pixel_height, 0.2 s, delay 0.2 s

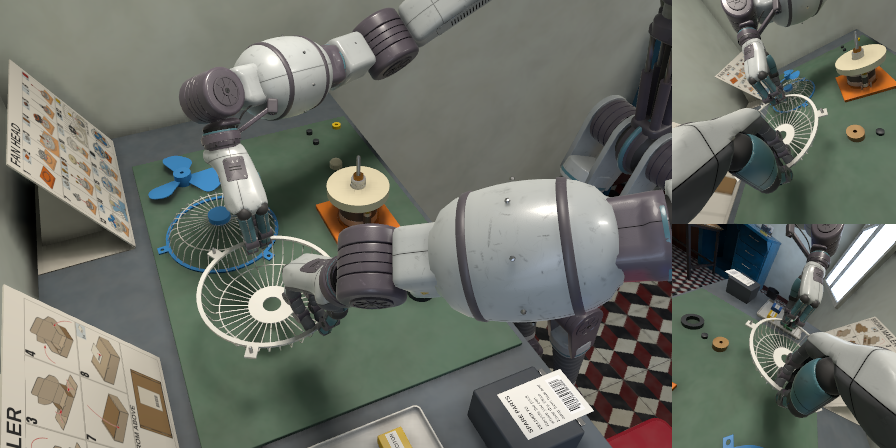R -159 704 731, 0 100 0, 30 1 -95, 1, tips 22 49 152, 34 70 154, 10 70 155. L -40 704 544, 0 100 0, 73 0 -68, 1, tips 22 -48 153, 34 -69 155, 9 -69 154. Base. Camera 844, -1 68 73, 100 2 0

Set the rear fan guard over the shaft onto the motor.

R274196179501500499499t502520492i498490496m499488494 L340272179500500499499t503478491i497513495m499511494 B500500500
